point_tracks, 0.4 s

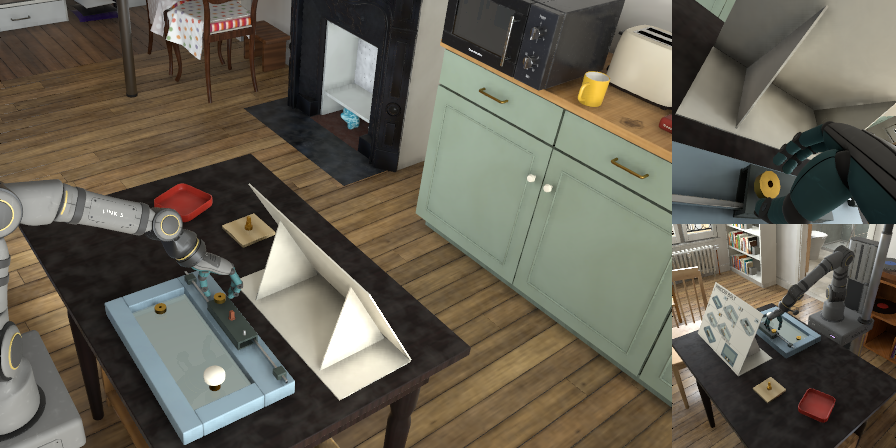R -250 145 1501, -7 80 59, 99 1 11, 36, tips 12 15 105, 20 63 106, 6 64 105. Base. Camera 1851, 8 -80 -59
0: (216.9, 246.8, 1.430)
1: (205.0, 290.9, 1.498)
2: (231.6, 290.9, 1.504)
3: (0.012, 0.015, 0.105)
4: (0.020, 0.063, 0.106)
5: (0.006, 0.064, 0.105)
base: (0.000, 0.000, 0.000)

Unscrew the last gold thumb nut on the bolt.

0: (217.2, 252.1, 1.438)
1: (205.1, 295.4, 1.506)
2: (231.5, 295.5, 1.512)
3: (0.013, 0.015, 0.105)
4: (0.021, 0.064, 0.106)
